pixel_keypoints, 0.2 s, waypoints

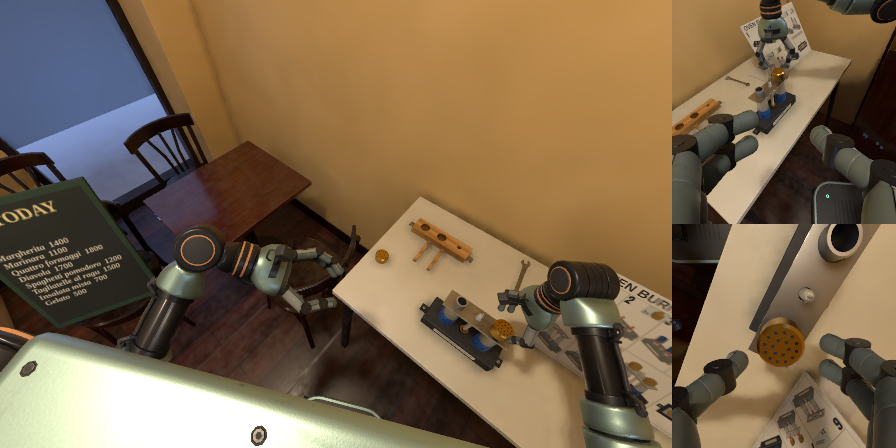R 418 237 656, 0 59 81, 17 -79 58, 58, tips 0 -38 145, 12 37 147, -12 37 147. L -9 116 516, 88 34 32, -14 85 -50, 42, tips 0 30 146, 12 -29 147, -12 -29 147. Base. Head 12 53. Camera 884, 0 -60 -80

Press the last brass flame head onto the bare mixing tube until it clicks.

R688597533661651527661602528t500501500i500500500m500500500 L433563501492617498497565504t500500500i500500500m500500500 B500500500 E500500
